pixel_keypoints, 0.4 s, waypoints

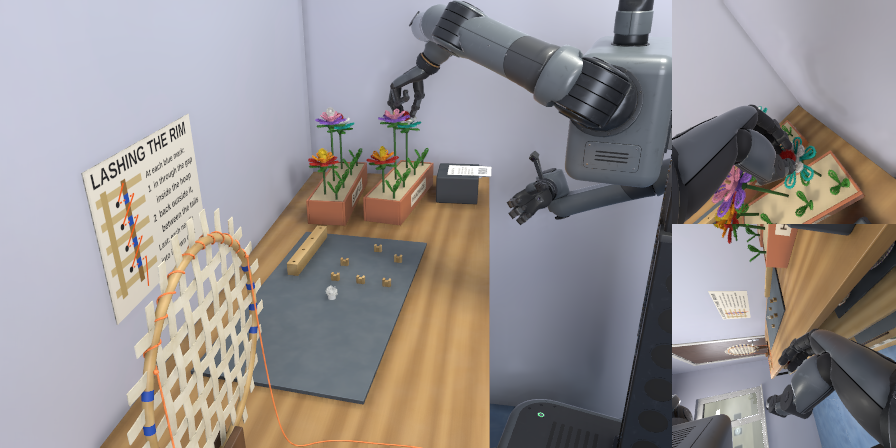R 466 -66 1434, -11 -3 -99, -80 59 7, 50, tips 17 13 124, 27 79 125, 6 80 125, -16 80 121. L 196 -308 1654, 5 90 43, 91 13 -38, 13, tips 16 -33 123, 25 -63 124, 6 -62 124, -14 -43 56. Base. Camera 1491, -5 -91 -41

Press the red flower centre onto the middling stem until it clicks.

R683462500706443500680471500t500499500i500500500m500500500r500500500 L570266500574332502566331499t502486496i499508497m500507497r500500500
